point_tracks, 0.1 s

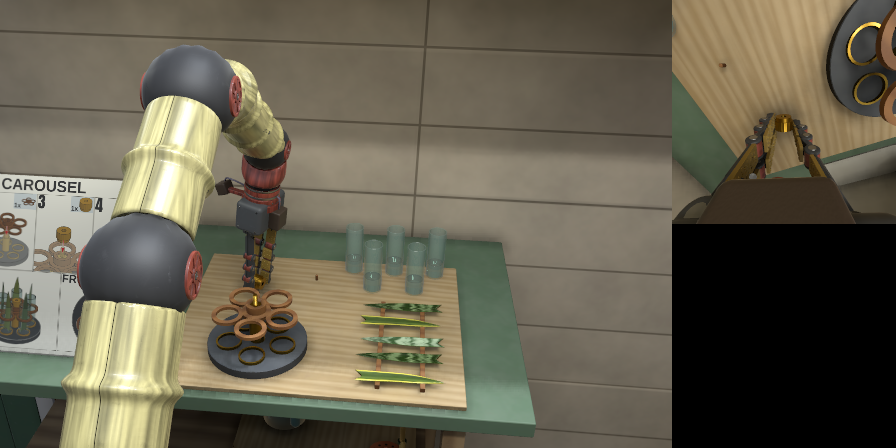R -155 99 1387, -13 84 53, -43 43 -79, 26. Camera 1665, 1 -87 -49
0: (258.3, 222.0, 1.323)
1: (259.8, 269.1, 1.405)
2: (247.5, 280.8, 1.369)

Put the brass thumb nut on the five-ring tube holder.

0: (270.3, 224.9, 1.314)
1: (257.9, 270.8, 1.390)
2: (252.4, 275.9, 1.375)
